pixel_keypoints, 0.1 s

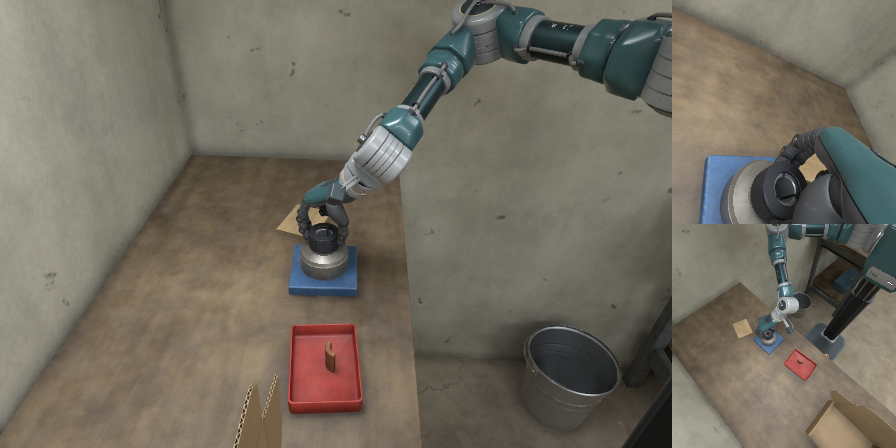R -23 23 880, 0 81 58, -82 -33 46, 50, tips 7 15 124, 26 79 125, 8 81 125, -10 40 60, -21 40 54. Base. Camera 1486, 1 -81 -59

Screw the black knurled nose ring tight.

R487434501497526501479507502t515524496i497489499m498488498r500500497l500500498 B500500499
